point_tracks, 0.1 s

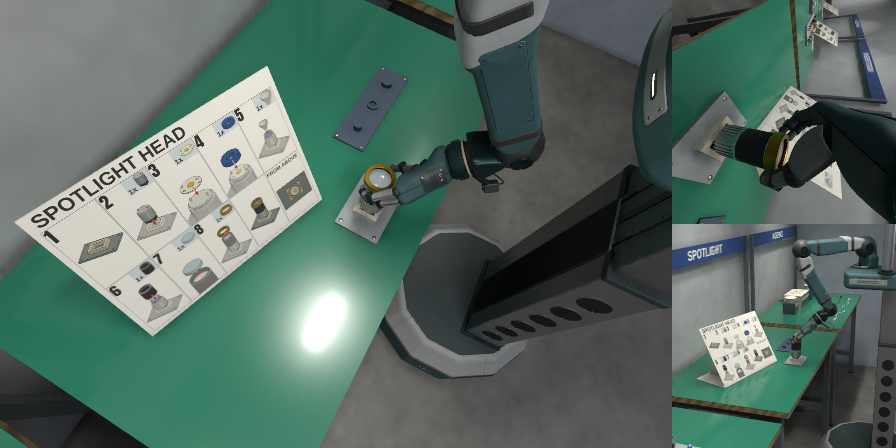R 86 -81 726, -55 -20 81, -71 62 -33, 62, tips 15 8 124, 24 85 125, 6 85 125. Camera 757, 8 -39 -92
0: (429.2, 187.6, 0.629)
1: (395.5, 166.9, 0.740)
2: (365.9, 192.6, 0.713)
3: (0.015, 0.008, 0.124)
4: (0.024, 0.085, 0.125)
5: (0.006, 0.085, 0.125)

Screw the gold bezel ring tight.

0: (428.7, 187.4, 0.629)
1: (393.6, 168.4, 0.738)
2: (367.7, 190.9, 0.714)
3: (0.015, 0.013, 0.124)
4: (0.024, 0.079, 0.125)
5: (0.006, 0.080, 0.125)
